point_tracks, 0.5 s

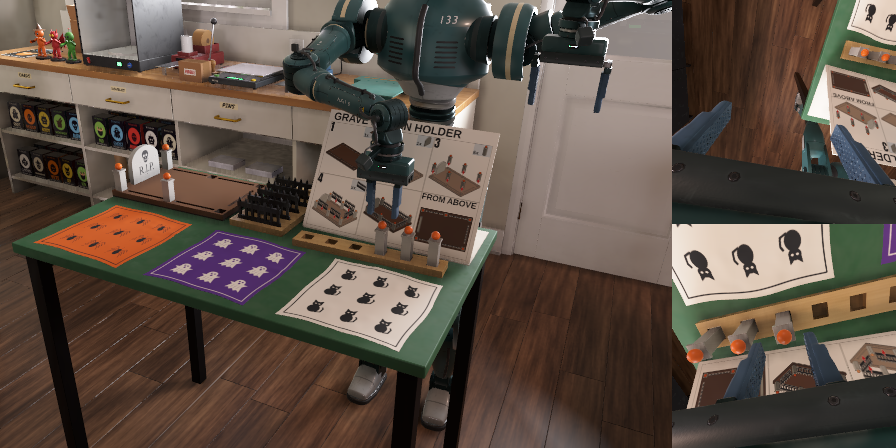R 101 -30 1288, -2 90 43, -92 -19 35, 44. L 440 -236 1151, -2 91 42, -90 -20 38, 110. Base. Camera 634, 2 -91 -42
0: (385.3, 156.3, 1.237)
1: (396.0, 211.9, 1.277)
2: (368.1, 206.5, 1.299)
10: (575.1, 36.3, 1.101)
11: (528.5, 96.9, 1.176)
12: (599.2, 105.1, 1.127)
base: (0.000, 0.000, 0.000)

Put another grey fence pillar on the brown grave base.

0: (384.4, 164.0, 1.244)
1: (395.3, 219.1, 1.284)
2: (367.5, 213.8, 1.306)
10: (574.9, 36.2, 1.101)
11: (528.2, 96.8, 1.176)
12: (598.9, 105.0, 1.127)
